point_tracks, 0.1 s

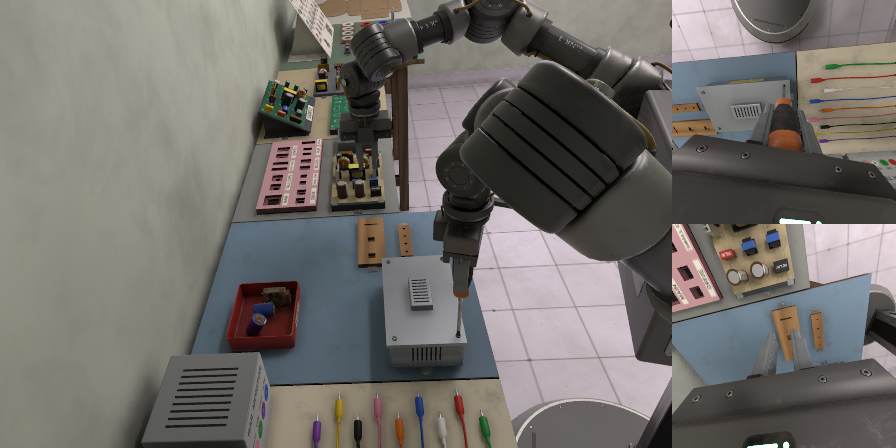R 74 -141 1172, 9 79 61, 100 -5 -8, 20. L 198 82 792, 10 79 61, -33 60 -72, 29. Camera 782, -10 -79 -61
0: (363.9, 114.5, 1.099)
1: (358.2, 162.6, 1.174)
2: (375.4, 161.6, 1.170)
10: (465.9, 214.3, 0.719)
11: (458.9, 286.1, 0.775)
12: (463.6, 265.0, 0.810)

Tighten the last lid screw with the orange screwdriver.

0: (363.7, 114.6, 1.099)
1: (358.1, 162.6, 1.174)
2: (375.3, 161.6, 1.170)
10: (465.9, 211.5, 0.716)
11: (461.7, 277.6, 0.781)
12: (460.9, 268.6, 0.797)
